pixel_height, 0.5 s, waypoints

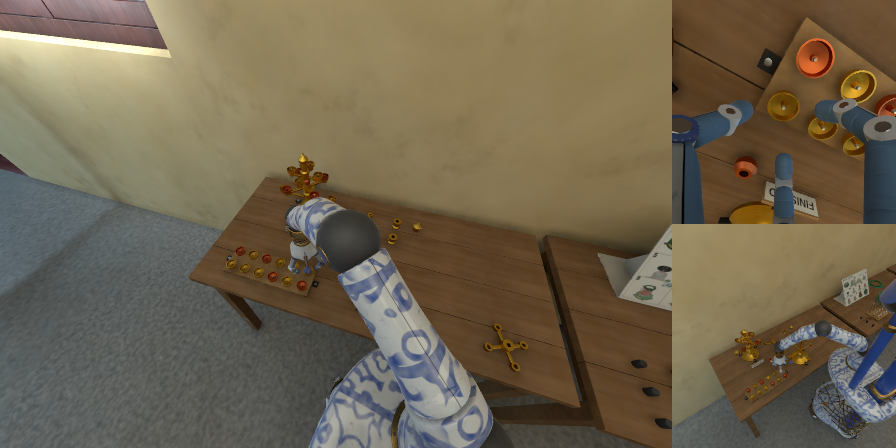R -104 750 428, 0 100 0, -96 0 30, 62, tips 0 -39 146, 34 20 147, -34 19 146. Base. Camera 829, 0 78 63, 100 0 0

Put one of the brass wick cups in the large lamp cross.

R307269033500500500499t500500500i500499500m500500500 B500500500
